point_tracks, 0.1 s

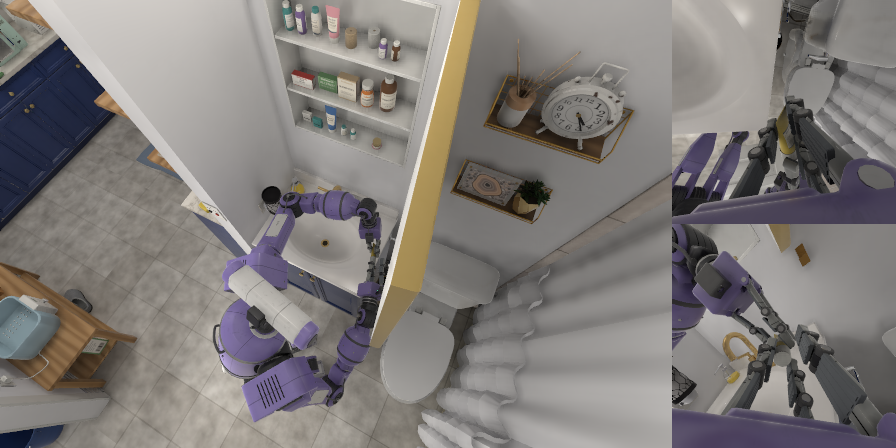R 171 169 1470, 18 -87 46, 71 43 55, 23. L 173 112 1507, 20 70 69, 97 -3 -25, 18. Camera 2448, -6 -43 -90
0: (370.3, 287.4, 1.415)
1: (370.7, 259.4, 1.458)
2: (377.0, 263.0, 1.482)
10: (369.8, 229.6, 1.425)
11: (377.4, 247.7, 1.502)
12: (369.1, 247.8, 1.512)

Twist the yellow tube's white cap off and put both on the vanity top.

0: (369.7, 287.0, 1.412)
1: (369.6, 259.9, 1.465)
2: (376.2, 261.8, 1.471)
10: (369.9, 229.6, 1.424)
11: (376.8, 247.7, 1.503)
12: (369.7, 247.8, 1.511)
